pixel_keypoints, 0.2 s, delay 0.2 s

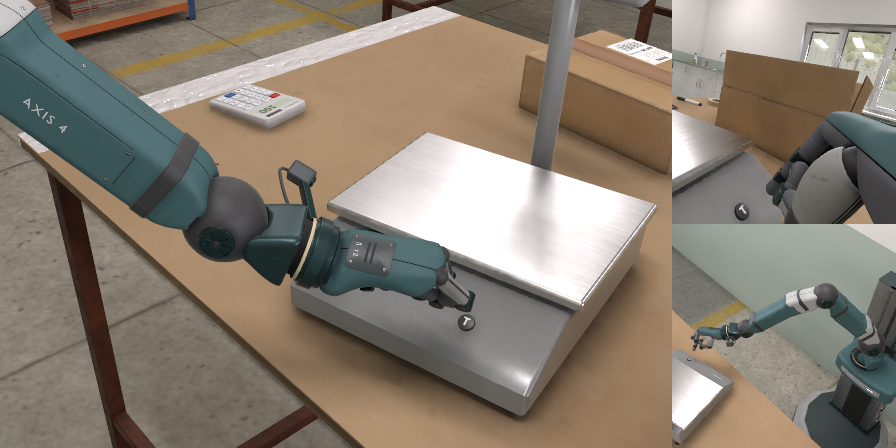R 112 75 773, 58 48 66, 77 -5 -63, 0, tips 21 43 80, 18 45 123, 6 44 75. Camera 605, 0 -83 -56

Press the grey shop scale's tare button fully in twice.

R520453400586557409605558406t500500500i499503501m500500500
